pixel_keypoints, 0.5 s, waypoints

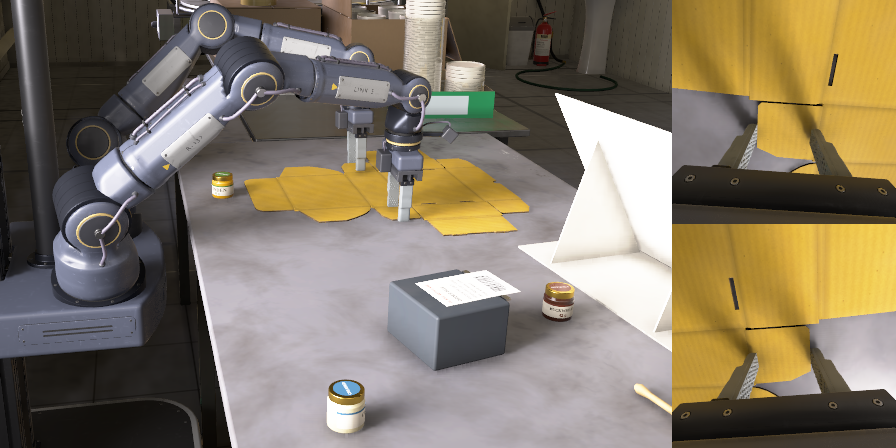R 117 -31 1590, -4 91 40, 22 40 -89, 61. L 45 -138 1876, 0 96 29, 23 28 -93, 62. Base. Camera 532, 2 -94 -35

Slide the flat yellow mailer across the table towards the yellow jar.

R565368499555447498566470501 L521313494524400495516389492 B500500500
